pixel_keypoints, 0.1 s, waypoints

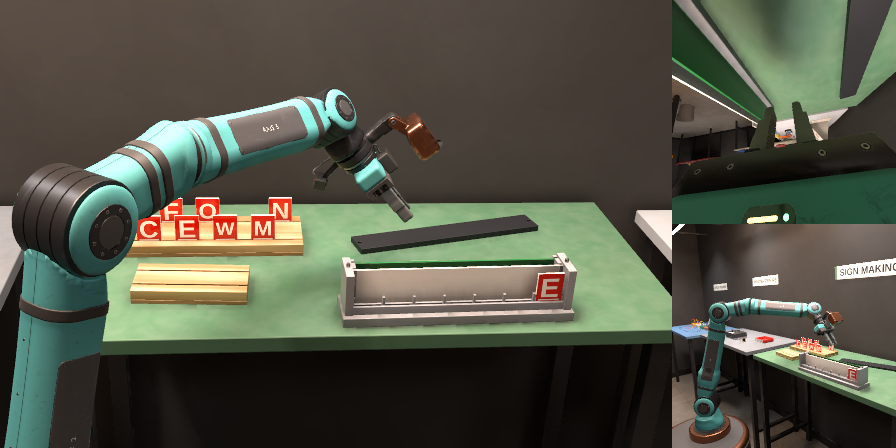R 119 -24 1642, 61 68 40, -10 -43 90, 24. Base. Camera 826, 3 -90 -43

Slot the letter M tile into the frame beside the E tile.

R477392520520470520517455519 B500501500
